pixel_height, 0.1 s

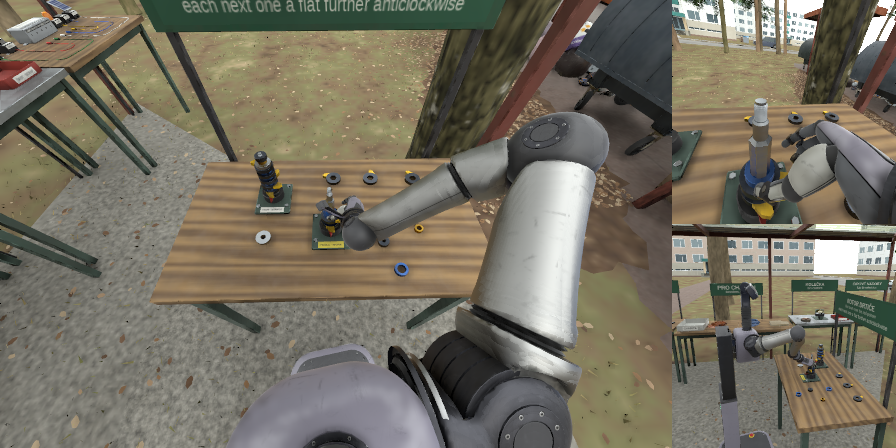R 4 509 383, -53 75 39, 59 0 80, 38, tips 13 4 105, 12 74 106, 5 36 62, -8 34 55. Base. Head -11 57. Camera 627, 0 84 55, 100 0 0

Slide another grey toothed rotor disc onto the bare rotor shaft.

R351202127500506501511t500492500i501506500m500500500r500500500 B500500500 E500500
